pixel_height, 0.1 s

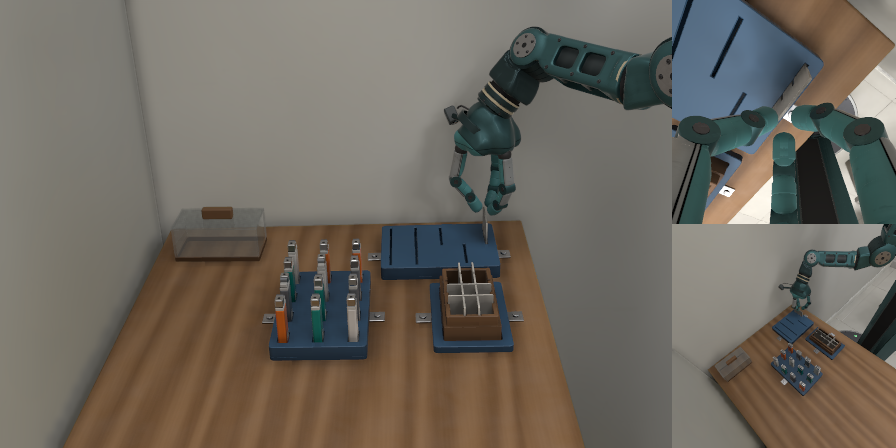R 201 603 1289, 0 100 -1, 100 0 1, 13, tips 0 -15 152, 13 8 153, -13 7 152. Base. Camera 686, -2 44 90, 100 6 0

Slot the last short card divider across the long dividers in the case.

R486206070501508500501t500500500i499500500m500501501 B500500500
